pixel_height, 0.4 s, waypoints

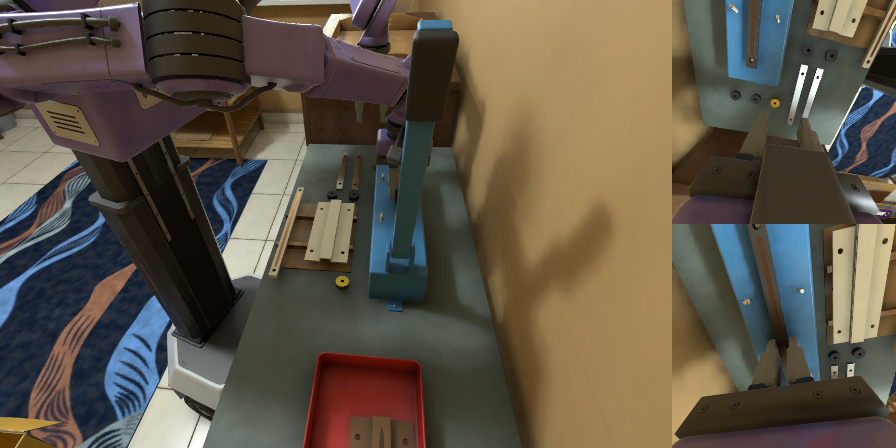R 108 426 561, 0 100 0, -99 0 12, 15. L 66 358 758, 0 100 0, -99 0 11, 42. Base. Camera 524, -3 67 74, 100 4 0

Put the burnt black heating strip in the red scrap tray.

R399179124500501499485 L370115166 B500500500
